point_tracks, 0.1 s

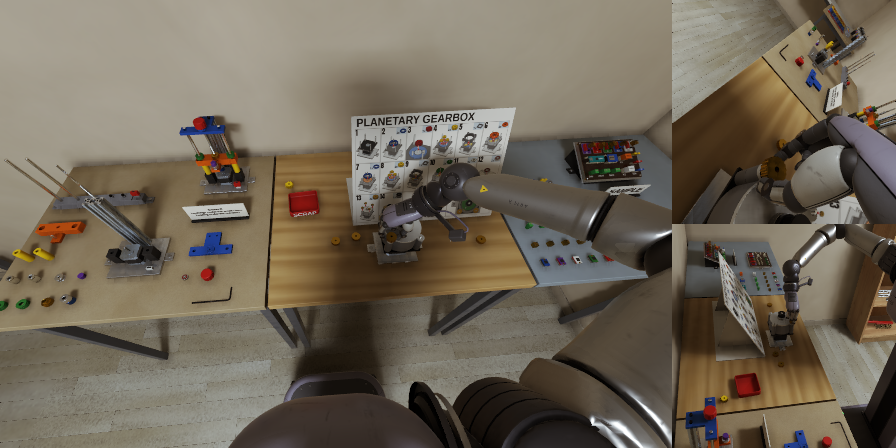R 132 30 633, 2 55 84, -100 -1 3, 10, tips 13 23 104, 13 56 106, 5 37 57, -8 34 51. Base. Camera 668, 0 -55 -83
0: (400.2, 204.8, 0.533)
1: (397.4, 235.7, 0.633)
2: (384.4, 235.5, 0.633)
3: (0.013, 0.023, 0.104)
4: (0.013, 0.056, 0.106)
5: (0.005, 0.037, 0.057)
6: (-0.008, 0.034, 0.051)
base: (0.000, 0.000, 0.000)

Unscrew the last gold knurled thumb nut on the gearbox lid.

0: (400.8, 204.8, 0.532)
1: (393.9, 233.5, 0.636)
2: (387.6, 237.9, 0.629)
3: (0.013, 0.031, 0.103)
4: (0.014, 0.045, 0.103)
5: (0.005, 0.037, 0.054)
6: (-0.008, 0.034, 0.049)
